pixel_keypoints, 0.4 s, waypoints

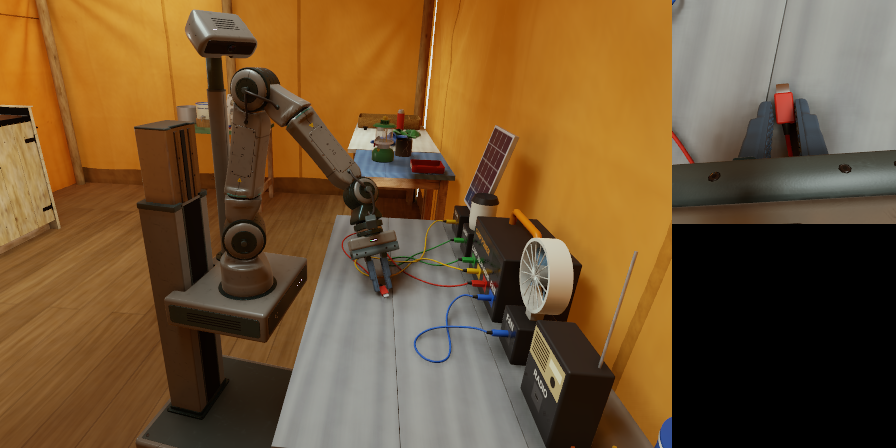R 110 144 961, 22 97 -11, -97 21 -11, 19. Base. Camera 511, 2 -93 -37

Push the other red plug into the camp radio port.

R535516501551588500538591500 B500500500
